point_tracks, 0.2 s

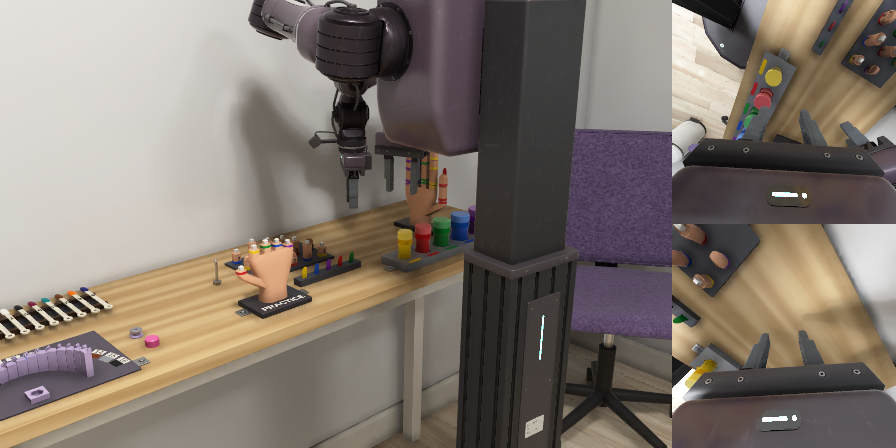R 39 -57 1786, 1 95 32, -10 -31 94, 41. L 144 -81 1635, 1 95 32, -89 -13 44, 45. Base. Camera 1364, -1 -95 -31
0: (351.0, 150.0, 1.748)
1: (352.8, 202.9, 1.757)
2: (349.8, 195.6, 1.815)
10: (401.6, 131.9, 1.597)
11: (387.0, 184.4, 1.649)
12: (414.7, 187.7, 1.621)
base: (0.000, 0.000, 0.000)

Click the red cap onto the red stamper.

done
